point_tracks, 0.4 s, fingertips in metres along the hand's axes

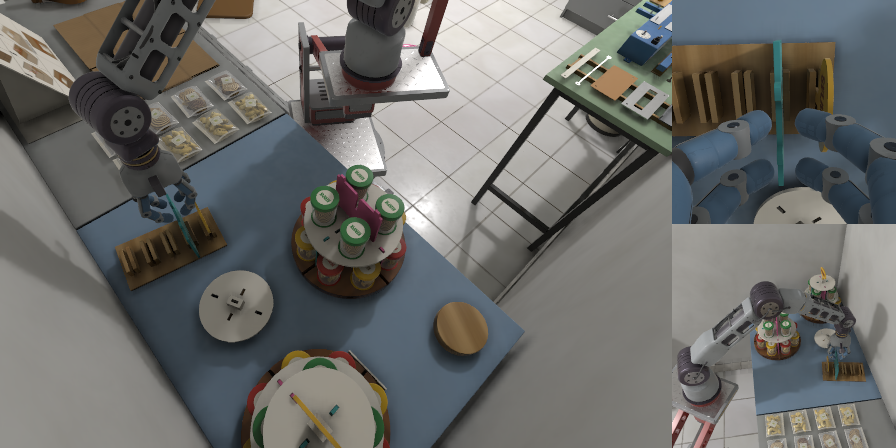R -327 -36 709, -6 50 87, 85 -43 31, 14, tips 18 -15 146, 18 15 146, -18 15 147, -18 -15 146. Base. Camera 1543, 7 -49 -87
0: (148.0, 167.3, 0.605)
1: (163.2, 208.9, 0.704)
2: (180.2, 201.7, 0.714)
3 thumb: (0.018, -0.015, 0.146)
4 index: (0.018, 0.015, 0.146)
5 middle: (-0.018, 0.015, 0.147)
6 ring: (-0.018, -0.015, 0.146)
base: (0.000, 0.000, 0.000)

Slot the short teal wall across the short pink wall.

0: (146.1, 167.6, 0.607)
1: (161.1, 209.4, 0.705)
2: (178.2, 202.3, 0.715)
